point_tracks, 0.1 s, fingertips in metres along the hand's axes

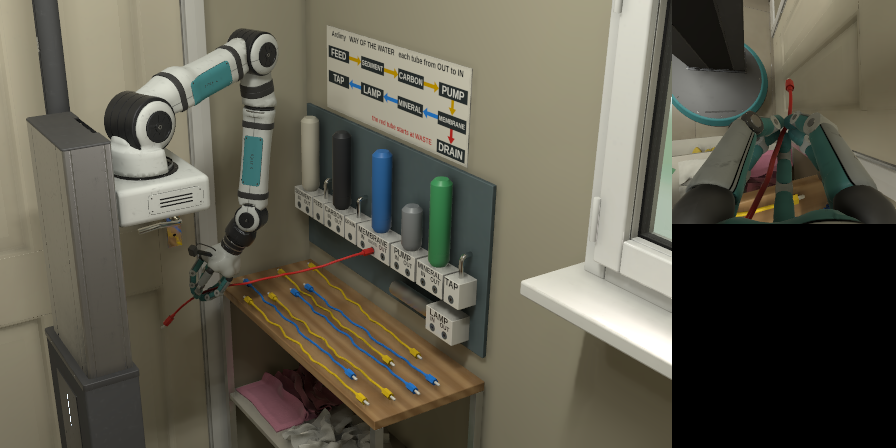R -347 175 2396, -55 77 33, 30 -19 94, 10, tips 0 -13 147, 12 -4 147, 8 11 147, -7 10 147, -12 -4 147. Base. Camera 1956, -1 -93 -38
0: (223.4, 256.0, 2.356)
1: (197.0, 292.9, 2.382)
2: (202.0, 289.9, 2.409)
3 thumb: (0.000, -0.013, 0.147)
4 index: (0.012, -0.004, 0.147)
5 middle: (0.008, 0.011, 0.147)
6 ring: (-0.007, 0.010, 0.147)
7 little: (-0.012, -0.004, 0.147)
base: (0.000, 0.000, 0.000)

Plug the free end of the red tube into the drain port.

0: (204.9, 257.9, 2.361)
1: (181.3, 296.0, 2.389)
2: (186.5, 292.8, 2.416)
3 thumb: (0.000, -0.012, 0.147)
5 middle: (0.008, 0.010, 0.147)
6 ring: (-0.006, 0.010, 0.146)
7 little: (-0.011, -0.004, 0.146)
